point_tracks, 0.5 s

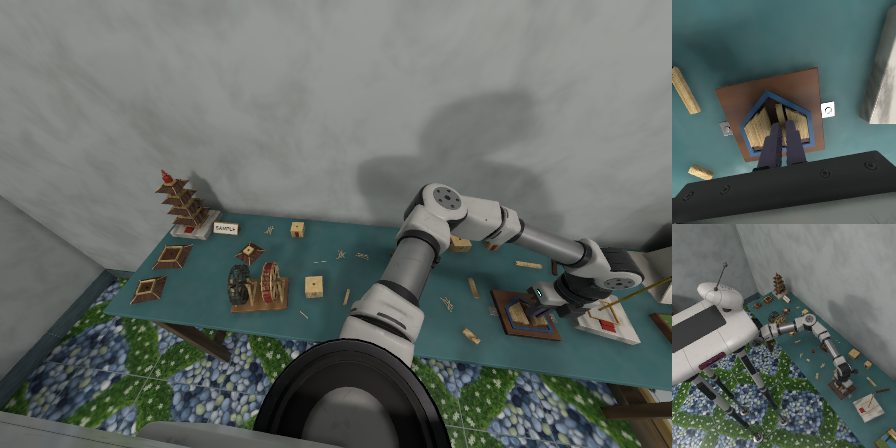R 533 236 600, 0 67 74, 100 7 -6, 8. Base. Camera 638, 0 -67 -74
0: (568.3, 291.1, 0.512)
1: (528.4, 310.7, 0.601)
2: (539.2, 311.7, 0.599)
base: (0.000, 0.000, 0.000)

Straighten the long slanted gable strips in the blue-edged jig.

0: (565.8, 290.5, 0.512)
1: (526.2, 310.1, 0.602)
2: (537.2, 311.2, 0.600)
